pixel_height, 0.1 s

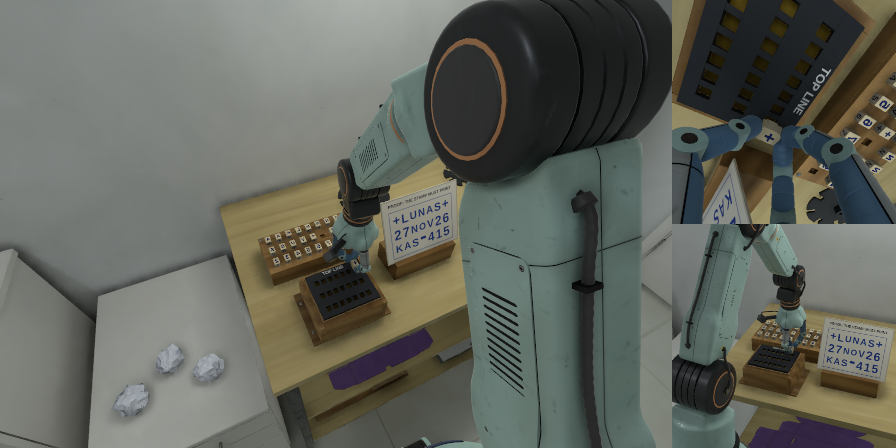R 36 590 450, -4 100 9, -41 -9 91, 12, tips 0 -30 146, 6 2 147, -6 2 147. Base. Camera 705, 0 73 69, 100 0 0

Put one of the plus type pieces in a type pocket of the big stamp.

R351258108494501497498t500508497i487494492m513494492 B500500500
